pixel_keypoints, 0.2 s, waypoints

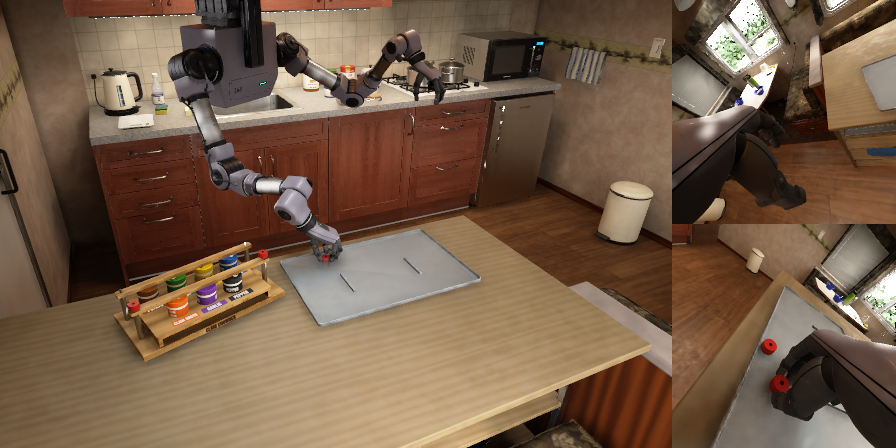R -32 102 1508, 0 88 47, 97 -12 21, 17, tips 14 31 124, 22 65 125, 5 61 125, -11 40 63, -27 38 56. L 342 -470 1829, 0 88 48, -82 -28 50, 66, tips 15 -6 125, 24 -88 125, 5 -87 126, -11 -40 66, -27 -38 59. Base. Camera 1673, 1 -88 -48

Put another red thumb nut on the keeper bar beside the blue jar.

R488497500485548501493546499t503519494i499487496m500490496r500500497l500500498 Lt500500500i500499500m500500499r500500499l500500500 B500500500
